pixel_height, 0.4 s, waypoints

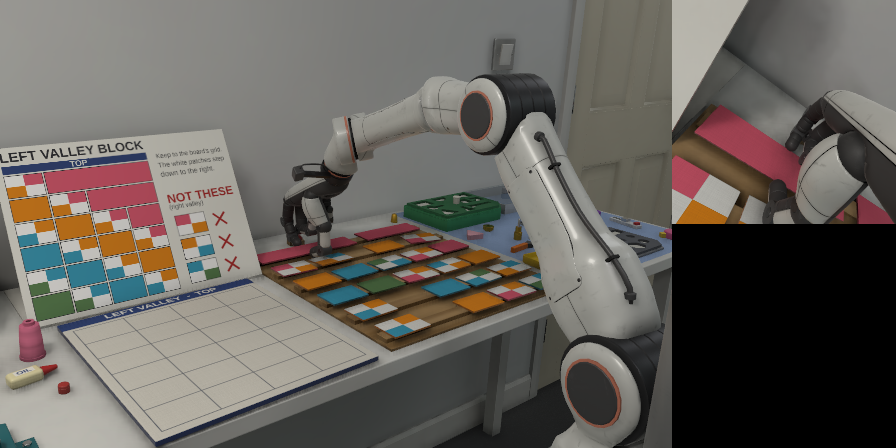R -54 471 1312, 2 100 -1, -57 2 82, 27, tips 23 32 158, 24 99 156, 9 61 100, -14 57 89, -30 56 81. Base. Camera 479, 1 30 96, 100 -2 0

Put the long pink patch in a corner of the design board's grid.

R307245023499498501485t500504498i500496499m500501493r500501493l500502494 B500500500
